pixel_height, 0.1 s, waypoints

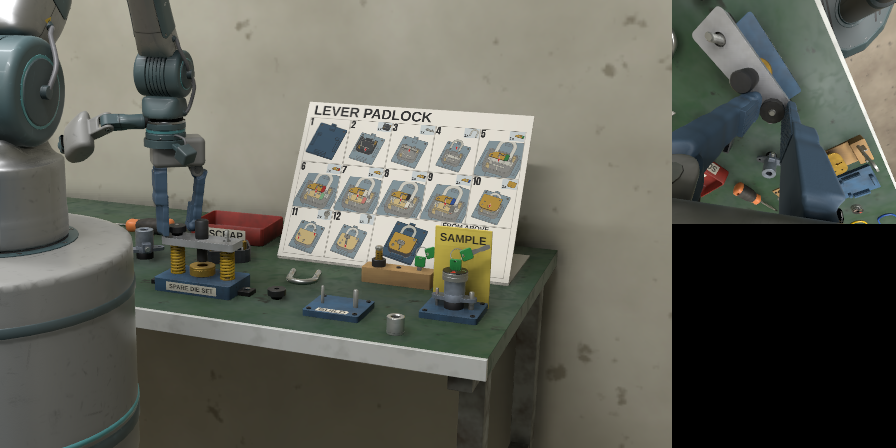R -266 419 1613, 0 100 0, -95 0 -30, 29. Base. Camera 518, 0 25 97, 100 -1 0

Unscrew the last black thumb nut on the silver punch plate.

R170227099500440500495
